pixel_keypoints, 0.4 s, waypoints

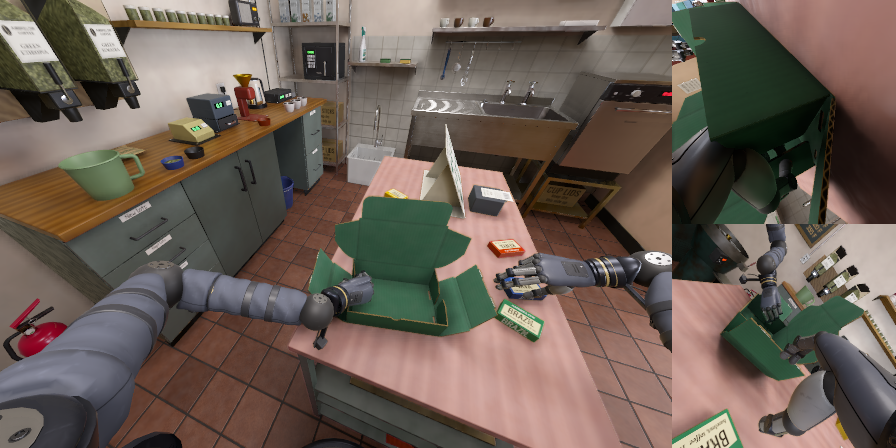R 443 160 553, -39 51 77, -90 -37 -21, 78, tips 15 0 124, 24 93 126, 7 94 125, -10 40 66, -22 39 59. L 59 167 671, 0 -24 97, -99 -14 -4, 0, tips 19 -36 107, 19 -49 107, 7 -45 62, -10 -43 56, -22 -42 51. Base. Camera 598, 0 -77 -64

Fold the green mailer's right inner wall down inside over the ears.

R700580610655606582639592577t500508500i500487500m500486500r500499500l500500500 L521624515512584510522586510t502478485i505517485m500500501r500501500l501500501 B500500500
